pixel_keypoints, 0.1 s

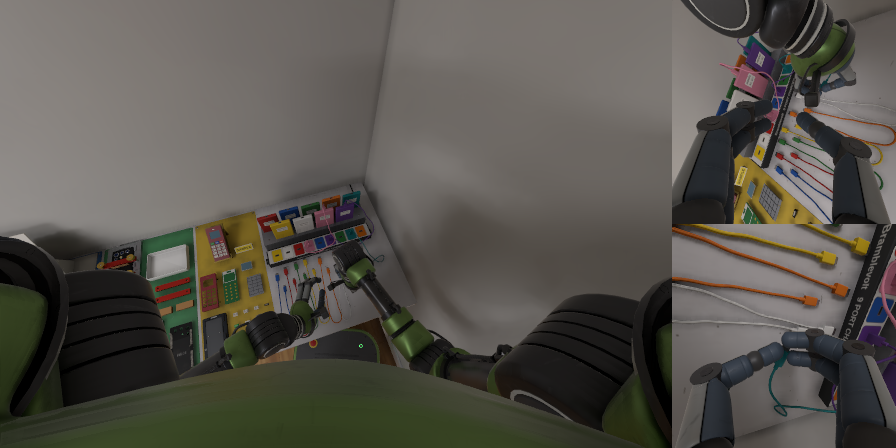R 28 195 919, -19 18 96, -50 -87 6, 0, tips 0 -9 129, 12 6 129, -12 10 131. L -54 194 747, 29 -48 83, 44 84 33, 26, tips 0 22 146, 12 -21 147, -12 -21 147. Base. Head 3 62. Camera 953, 0 -47 -88

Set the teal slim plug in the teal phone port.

R514577488507579490505571491t500503498i500500500m500497498 L465641500486604502477583498t500501500i500500500m500499500 E500500
